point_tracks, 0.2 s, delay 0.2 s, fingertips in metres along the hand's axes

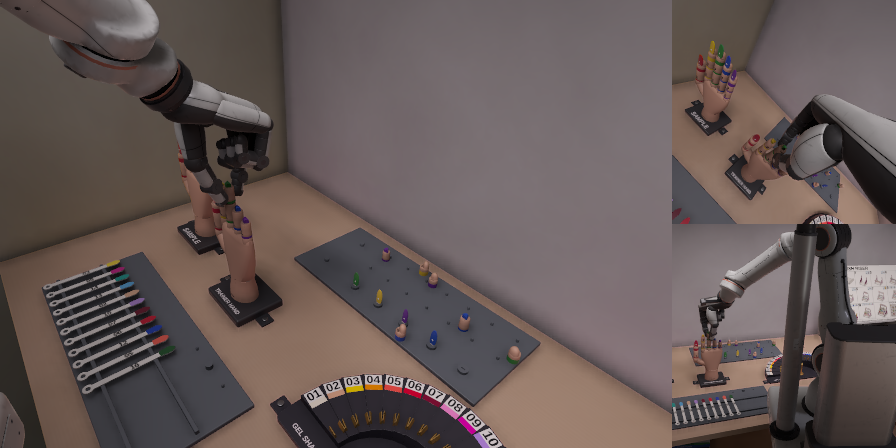R -166 -54 686, 2 82 57, 57 -48 67, 3, tips 21 49 176, 22 82 178, 9 63 90, -14 60 80, -31 60 72. Base. Camera 548, 2 -84 -54
0: (214.5, 114.1, 0.617)
1: (222.8, 191.3, 0.678)
2: (233.3, 185.1, 0.693)
3 thumb: (0.021, 0.049, 0.176)
4 index: (0.022, 0.082, 0.178)
5 middle: (0.009, 0.063, 0.090)
6 ring: (-0.014, 0.060, 0.080)
7 little: (-0.031, 0.060, 0.072)
base: (0.000, 0.000, 0.000)

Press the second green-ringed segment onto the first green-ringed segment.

0: (214.9, 119.5, 0.621)
1: (223.7, 195.4, 0.683)
2: (233.0, 189.8, 0.696)
3 thumb: (0.027, 0.094, 0.156)
4 index: (0.031, 0.039, 0.156)
5 middle: (0.009, 0.064, 0.090)
6 ring: (-0.015, 0.061, 0.080)
7 little: (-0.030, 0.059, 0.072)
